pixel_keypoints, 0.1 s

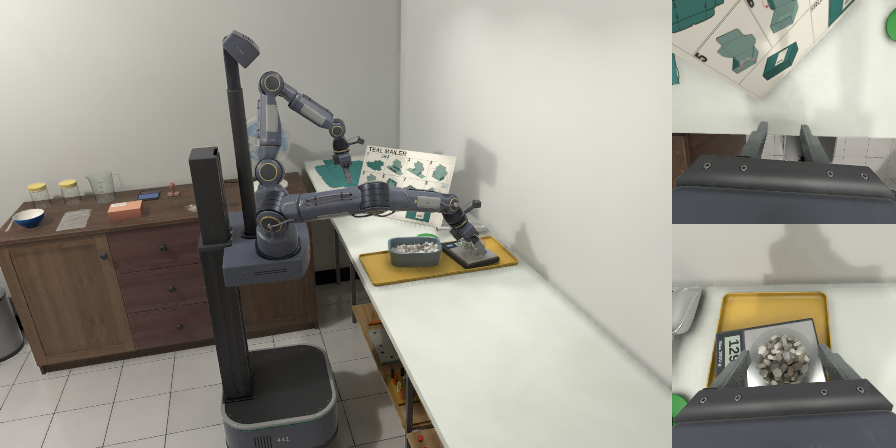R 502 76 1842, 58 65 49, 30 39 -87, 97. L 53 -194 2175, 21 87 44, 15 42 -90, 46. Base. Camera 935, -4 -90 -43

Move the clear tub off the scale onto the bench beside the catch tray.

R623501503631523500646542505 L505392500 B500500500
